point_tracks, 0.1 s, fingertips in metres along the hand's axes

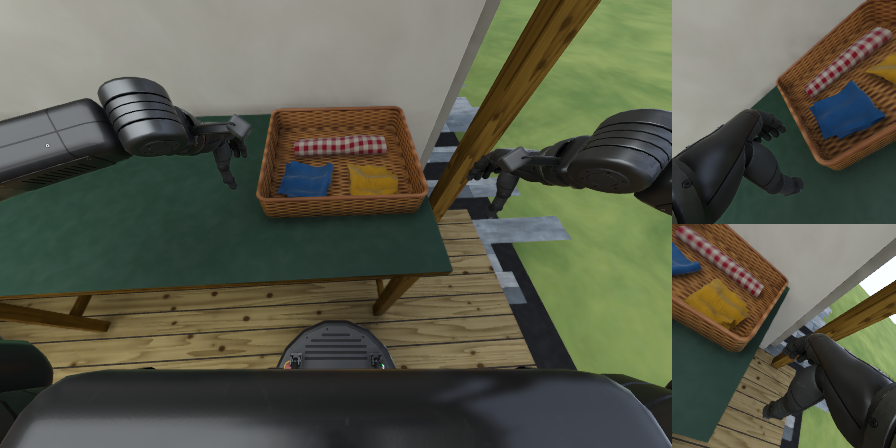R 312 -66 477, 0 53 85, -1 -85 53, 87, tips 15 -4 125, 21 98 126, 4 98 126, -12 98 122, -28 98 106. L -220 -126 498, 0 48 88, 1 88 -48, 77, tips 15 -1 124, 21 -92 125, 4 -93 126, -13 -93 122, -27 -91 108. Base. Head 0 54. Camera 1332, 0 -52 -85
0: (521.3, 145.5, 0.375)
1: (490.8, 212.4, 0.449)
2: (473.0, 173.5, 0.505)
3 thumb: (0.015, -0.004, 0.125)
4 index: (0.021, 0.098, 0.126)
5 middle: (0.004, 0.098, 0.126)
6 ring: (-0.012, 0.098, 0.122)
7 little: (-0.028, 0.098, 0.106)
10: (209.8, 118.3, 0.393)
11: (231.5, 183.6, 0.475)
12: (240.3, 150.8, 0.521)
13 thumb: (0.015, -0.001, 0.124)
14 index: (0.021, -0.092, 0.125)
15 middle: (0.004, -0.093, 0.126)
16 ring: (-0.013, -0.093, 0.122)
17 little: (-0.027, -0.091, 0.108)
base: (0.000, 0.000, 0.000)
head: (-0.001, 0.949)

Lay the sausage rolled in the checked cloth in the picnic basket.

0: (521.2, 145.5, 0.375)
1: (490.9, 212.4, 0.449)
2: (473.1, 173.5, 0.505)
3 thumb: (0.015, -0.003, 0.125)
7 little: (-0.027, 0.098, 0.105)
10: (183.4, 127.4, 0.373)
11: (209.9, 195.0, 0.452)
12: (221.9, 160.4, 0.501)
14 index: (0.021, -0.093, 0.126)
15 middle: (0.004, -0.093, 0.125)
17 little: (-0.028, -0.094, 0.108)
